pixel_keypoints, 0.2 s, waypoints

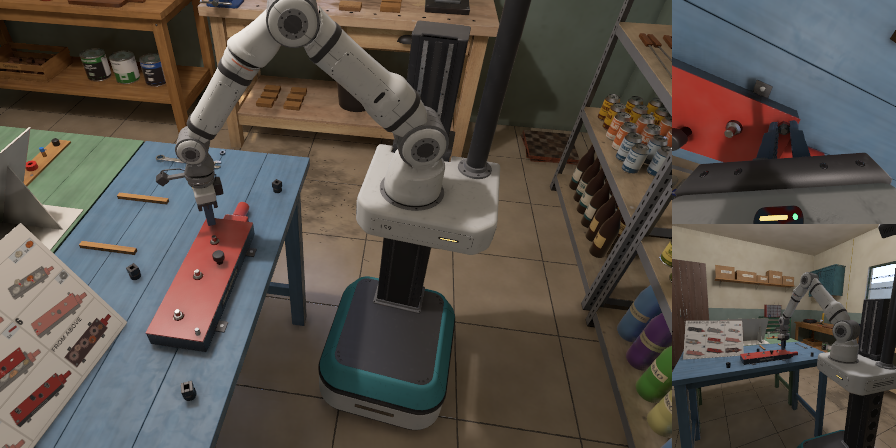R -326 -16 1242, 0 73 68, -34 -64 69, 16. Base. Camera 898, 1 -73 -68

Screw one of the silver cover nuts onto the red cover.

R366435501375498498373481504 B501500500
